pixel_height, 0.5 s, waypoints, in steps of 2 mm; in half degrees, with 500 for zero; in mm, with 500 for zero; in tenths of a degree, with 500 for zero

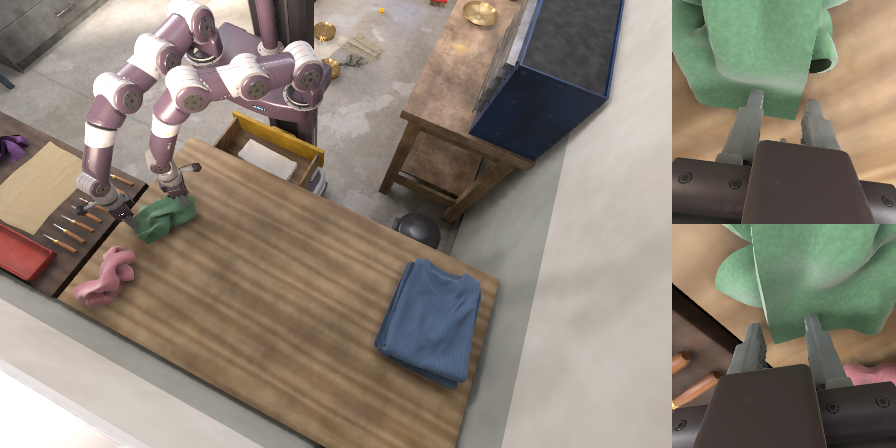R -661 1057 411, -3 99 -10, 64 -5 -77, 38. L -489 1056 504, -2 100 -6, -36 5 93, 37. Base. Camera 1884, 6 93 36, 100 -7 0

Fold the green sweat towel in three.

R133220407499500500500 L186198408500500500500 B500500500
